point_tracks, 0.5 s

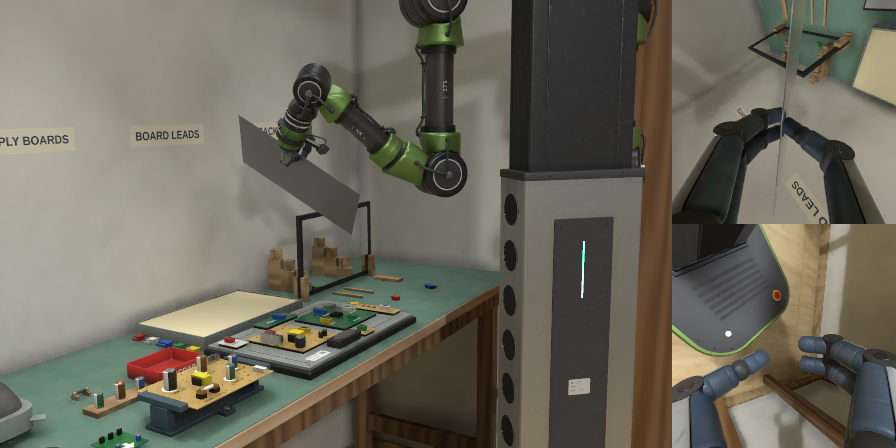R 582 402 1717, -65 74 14, -72 -67 18, 28, tips 0 -23 129, 12 22 131, -12 22 131. L -91 -161 1627, 0 33 94, -59 76 -26, 0, tips 0 5 144, 12 -6 146, -12 -6 146. Base. Camera 1267, -2 -99 -15
0: (602.8, 349.8, 1.701)
1: (576.3, 391.3, 1.713)
2: (561.2, 377.6, 1.721)
3: (0.000, -0.023, 0.129)
4: (0.012, 0.022, 0.131)
5: (-0.012, 0.022, 0.131)
10: (293.5, 131.6, 1.513)
11: (293.8, 157.7, 1.624)
12: (298.9, 151.5, 1.630)
13: (0.000, 0.005, 0.144)
14: (0.012, -0.006, 0.146)
15: (-0.012, -0.006, 0.146)
base: (0.000, 0.000, 0.000)

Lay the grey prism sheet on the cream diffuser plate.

0: (602.8, 349.8, 1.701)
1: (576.3, 391.4, 1.713)
2: (561.1, 377.6, 1.721)
10: (293.8, 180.2, 1.474)
11: (275.7, 206.9, 1.571)
12: (276.3, 199.1, 1.579)
13: (0.000, -0.028, 0.119)
14: (0.012, 0.023, 0.126)
15: (-0.012, 0.027, 0.125)
